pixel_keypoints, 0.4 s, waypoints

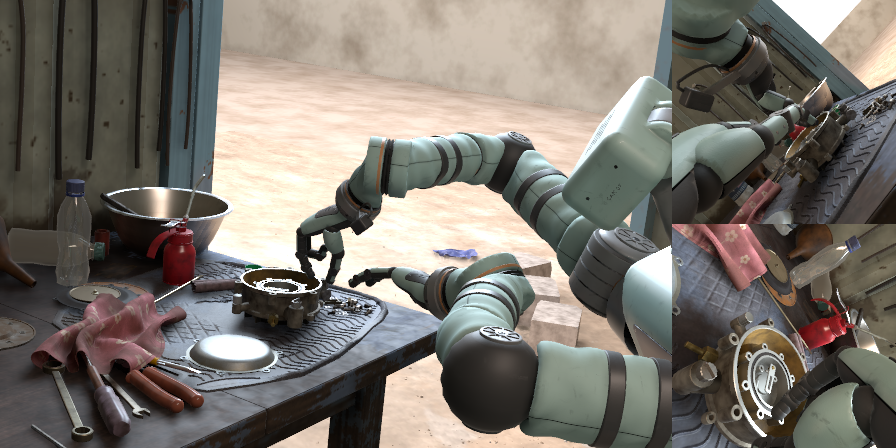R -23 70 1582, 1 90 43, -89 -19 42, 9, tips 13 24 105, 13 54 105, 5 37 62. L 65 124 1439, -44 68 59, 52 73 -45, 17, tips 58 -74 73, 26 -100 98, 4 -107 103. Camera 545, 9 -96 -25

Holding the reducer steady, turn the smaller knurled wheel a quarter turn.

R481482501493600501472592502t500499500i500501500m500501500 L594550500556656500542627499i500500500m500500500
